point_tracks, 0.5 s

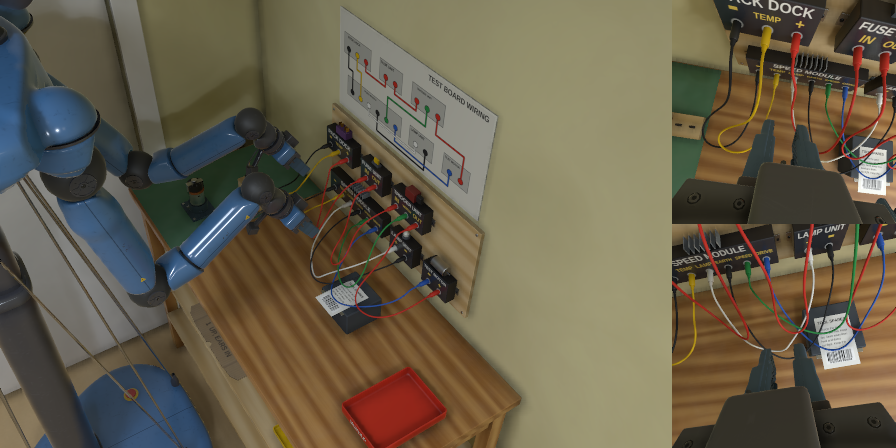R -66 9 1730, 48 39 78, 54 57 -62, 22. L -92 -149 1827, 49 39 78, 53 57 -62, 22. Base. Camera 1437, 0 -73 -68
0: (282.1, 206.8, 1.636)
1: (303.9, 221.9, 1.743)
2: (312.7, 231.7, 1.717)
10: (273.9, 143.7, 1.733)
11: (303.7, 170.0, 1.814)
12: (295.5, 161.6, 1.840)
base: (0.000, 0.000, 0.000)

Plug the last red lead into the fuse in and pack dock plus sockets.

0: (282.1, 206.7, 1.635)
1: (304.0, 221.8, 1.742)
2: (312.8, 231.6, 1.717)
10: (246.7, 150.1, 1.697)
11: (278.1, 176.7, 1.778)
12: (270.1, 168.0, 1.804)
